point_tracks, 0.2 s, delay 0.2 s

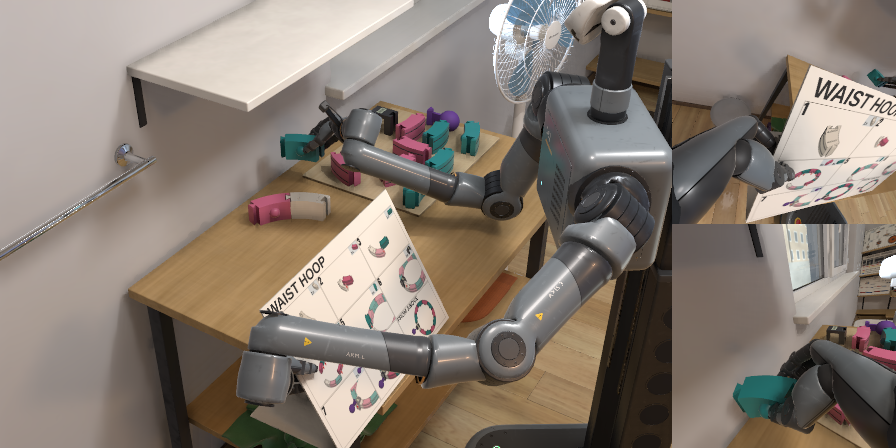R -58 -195 2163, -70 44 56, 28 -55 79, 32, tips 17 21 123, 26 69 124, 6 69 124, -14 67 121. L -50 243 1513, 68 9 73, 73 -18 -66, 0, tips 17 -39 124, 24 -52 125, 6 -53 124, -13 -53 121. Camera 1205, -2 -82 -57
0: (346.4, 115.8, 2.096)
1: (307.6, 146.6, 2.143)
2: (314.1, 136.3, 2.184)
3: (0.017, 0.021, 0.123)
4: (0.026, 0.069, 0.124)
5: (0.006, 0.069, 0.124)
6: (-0.014, 0.067, 0.121)
10: (251.3, 370.5, 1.425)
11: (309.1, 367.8, 1.506)
12: (300.6, 368.7, 1.520)
13: (0.017, -0.039, 0.124)
14: (0.024, -0.052, 0.125)
15: (0.006, -0.053, 0.124)
16: (-0.013, -0.053, 0.121)

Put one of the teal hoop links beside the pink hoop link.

0: (333.1, 119.8, 2.086)
1: (295.4, 154.6, 2.116)
2: (295.8, 146.7, 2.147)
3: (0.020, 0.054, 0.112)
4: (0.024, 0.051, 0.119)
5: (0.006, 0.057, 0.121)
6: (-0.014, 0.061, 0.119)
10: (251.4, 370.2, 1.425)
11: (309.3, 367.5, 1.506)
12: (300.8, 368.4, 1.519)
13: (0.024, -0.073, 0.107)
14: (0.022, -0.032, 0.116)
15: (0.006, -0.048, 0.122)
16: (-0.013, -0.047, 0.118)
